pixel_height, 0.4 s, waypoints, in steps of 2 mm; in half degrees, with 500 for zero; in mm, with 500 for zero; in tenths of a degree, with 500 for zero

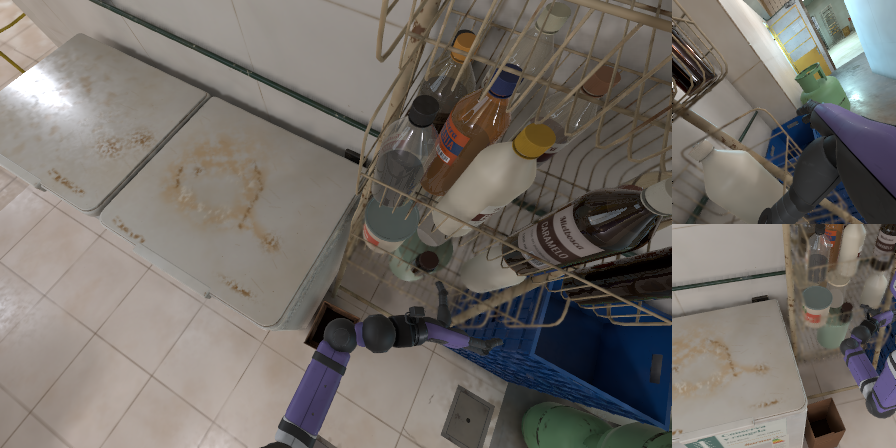R 314 660 45, 71 26 66, 68 0 -73, 93, tips 14 -37 106, 21 131 99, 4 131 104, -13 130 102, -31 122 79. Base. Camera 1811, 0 93 36, 100 0 0

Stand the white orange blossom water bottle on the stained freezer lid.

R472304574t501512508i500487511m500488510r500487510l503491511
